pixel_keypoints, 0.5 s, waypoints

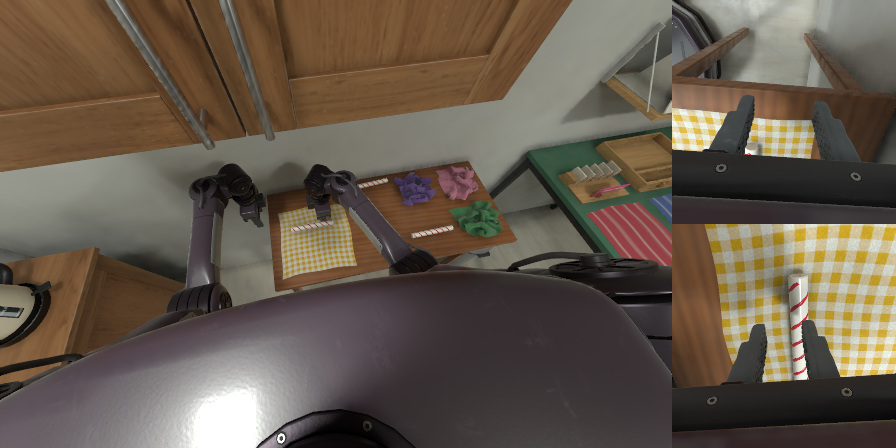R -50 -36 807, -1 41 91, 22 89 -40, 30. L -268 -25 782, 0 45 89, -20 -88 44, 50. Base. Head -12 63. Camera 1529, 0 -45 -89

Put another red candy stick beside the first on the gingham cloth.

R518431535513445534516467536 L411460500422475500423501500 B500500500 E500500
